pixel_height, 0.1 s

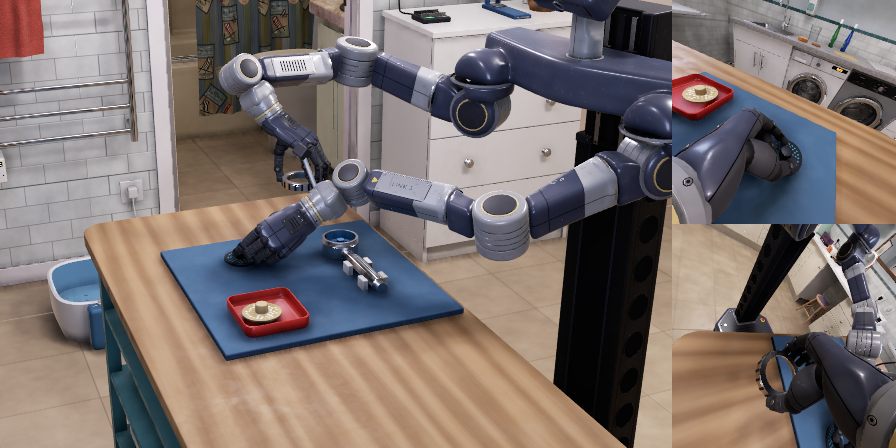R -69 719 1947, 0 100 0, 96 0 -28, 69, tips 15 7 125, 21 91 125, 4 90 126, -12 86 122, -27 86 110. L -166 778 1731, -69 63 36, 46 0 89, 12, tips 15 -27 125, 15 -66 126, 6 -44 74, -10 -41 66, -21 -39 60. Base. Camera 817, 0 39 92, 100 -1 0

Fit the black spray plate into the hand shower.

R299176098500500500485t501529496i499478499m500490499r500500500l500502499 L243249035500500500496t500496499i500505499m500499500r500500500l501500499 B500500500
